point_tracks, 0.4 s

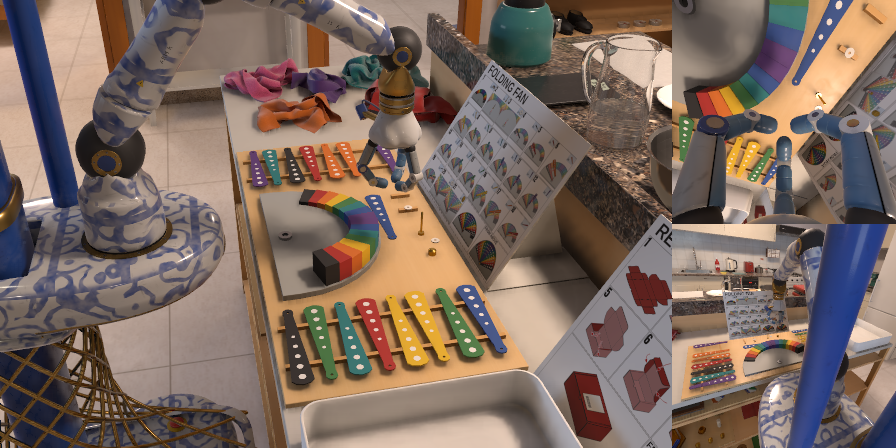R 102 -68 1320, 0 85 52, 99 -8 13, 17, tips 0 -17 133, 14 8 133, -15 8 132. Base. Camera 1573, -2 -85 -52
0: (394.6, 123.5, 1.258)
1: (381.5, 185.9, 1.318)
2: (401.9, 184.4, 1.323)
3: (0.000, -0.017, 0.133)
4: (0.014, 0.008, 0.133)
5: (-0.015, 0.008, 0.132)
base: (0.000, 0.000, 0.000)

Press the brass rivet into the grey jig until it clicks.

0: (423.8, 146.6, 1.319)
1: (410.6, 204.9, 1.381)
2: (430.5, 204.3, 1.381)
5: (-0.015, 0.008, 0.133)
